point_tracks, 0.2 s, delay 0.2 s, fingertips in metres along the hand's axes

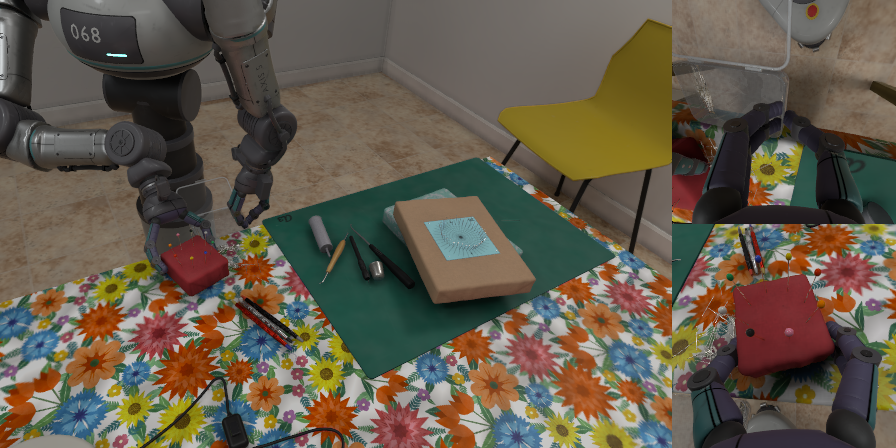R -202 45 633, 45 89 -11, -80 34 -50, 59, tips 0 -36 96, 8 35 98, -8 34 97. L -140 -8 727, -28 76 59, 82 -13 55, 0, tips 0 4 96, 8 -4 96, -8 -4 97. Camera 471, 7 -76 -64
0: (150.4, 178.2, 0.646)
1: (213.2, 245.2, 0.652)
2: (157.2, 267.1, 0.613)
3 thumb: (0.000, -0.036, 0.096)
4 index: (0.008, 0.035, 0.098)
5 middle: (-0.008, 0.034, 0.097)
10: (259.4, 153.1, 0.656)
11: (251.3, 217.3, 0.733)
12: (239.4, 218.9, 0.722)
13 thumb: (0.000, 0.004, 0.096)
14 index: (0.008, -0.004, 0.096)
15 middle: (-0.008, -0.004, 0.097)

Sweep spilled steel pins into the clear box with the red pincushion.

0: (158.2, 177.2, 0.650)
1: (216.8, 244.9, 0.654)
2: (172.6, 263.0, 0.621)
3 thumb: (0.000, -0.031, 0.096)
5 middle: (-0.008, 0.027, 0.097)
10: (259.4, 153.6, 0.655)
11: (251.3, 217.8, 0.732)
12: (239.4, 219.4, 0.721)
13 thumb: (0.000, -0.011, 0.087)
14 index: (0.008, 0.009, 0.089)
15 middle: (-0.008, 0.009, 0.089)
